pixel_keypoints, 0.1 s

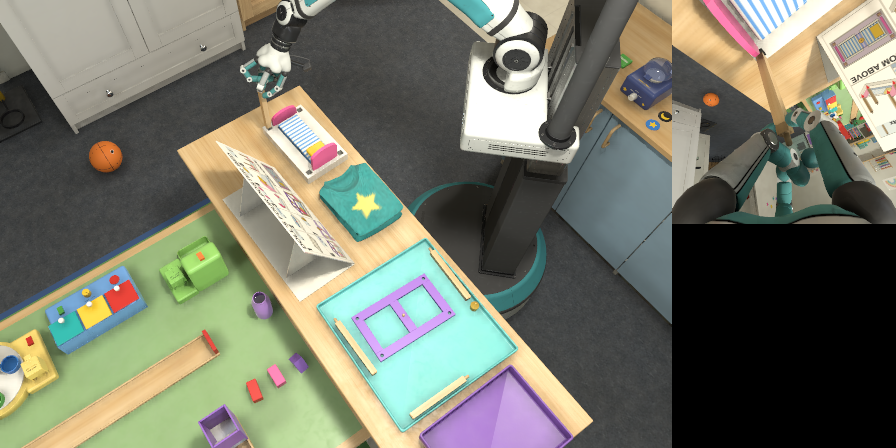R -219 -397 1727, -40 69 60, -67 23 -71, 39, tips 0 28 98, 14 -3 148, 16 22 108, -16 22 108, -14 -4 148. Base. Camera 1518, -3 -48 -87

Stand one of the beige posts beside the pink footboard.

R439248500432299498420301501t500500500i493500497m500500500r500499501l507501497 B500500500
